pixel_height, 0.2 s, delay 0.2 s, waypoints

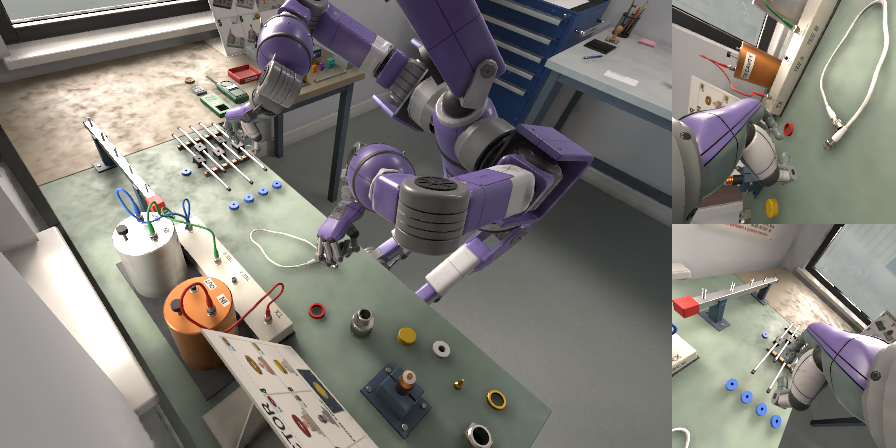R -162 558 750, 0 100 0, -80 1 60, 13, tips 17 27 106, 17 67 108, 6 44 74, -10 41 66. L 83 654 502, 30 87 -39, 79 0 61, 13, tips 17 -27 106, 17 -67 107, 7 -44 74, -10 -40 66. Base. Camera 720, 8 73 68, 99 -11 0

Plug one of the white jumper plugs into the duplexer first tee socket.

R243147162500500500501t500500500i500500500m500500500r500500500 L338260038493495494500i500500500m500500500r500500499 B500500500
